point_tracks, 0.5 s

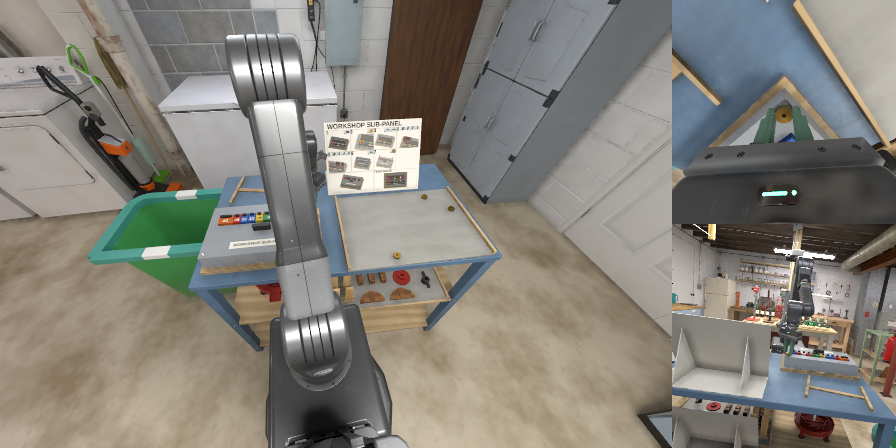R -96 -96 860, 0 68 74, 86 37 -34, 24. Camera 667, 0 -67 -74
0: (307.1, 171.5, 0.772)
1: (305.3, 196.1, 0.868)
2: (314.6, 199.9, 0.853)

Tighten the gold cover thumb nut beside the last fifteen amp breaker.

0: (306.9, 171.7, 0.772)
1: (310.3, 195.2, 0.872)
2: (309.4, 201.1, 0.849)
